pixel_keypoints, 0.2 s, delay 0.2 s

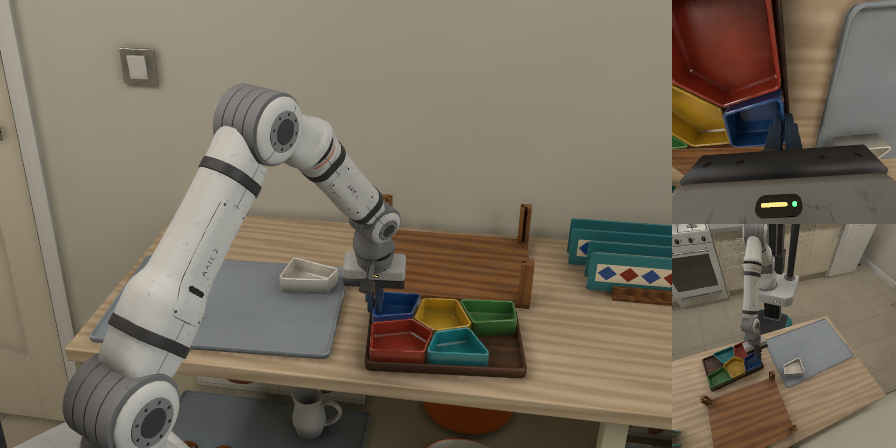R 74 154 1538, 3 73 68, -99 -4 9, 4. Camera 888, -1 -89 -46

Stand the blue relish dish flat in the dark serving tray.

R537563503542627503533626503
